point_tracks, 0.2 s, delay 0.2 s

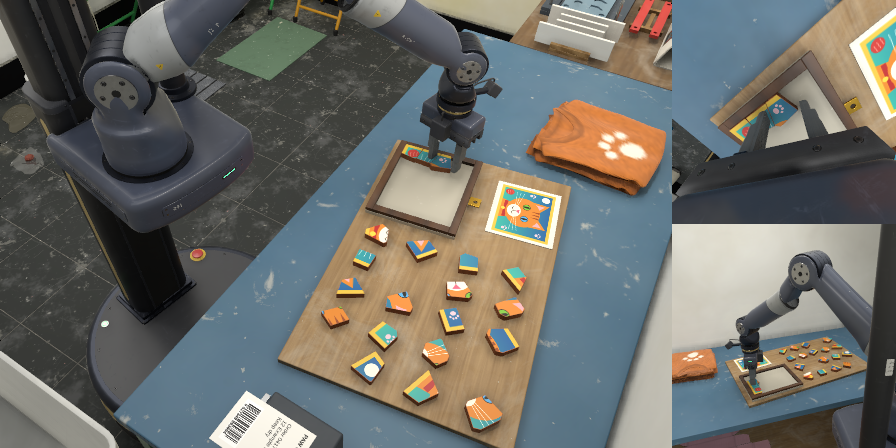R 214 -128 1119, 0 66 75, 71 53 -46, 46. Base. Camera 798, 0 -66 -75
0: (453.2, 108.3, 1.029)
1: (430.5, 150.0, 1.134)
2: (457.2, 165.9, 1.104)
base: (0.000, 0.000, 0.000)

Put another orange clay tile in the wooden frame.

0: (453.7, 105.4, 1.023)
1: (429.2, 146.6, 1.131)
2: (459.3, 164.5, 1.096)
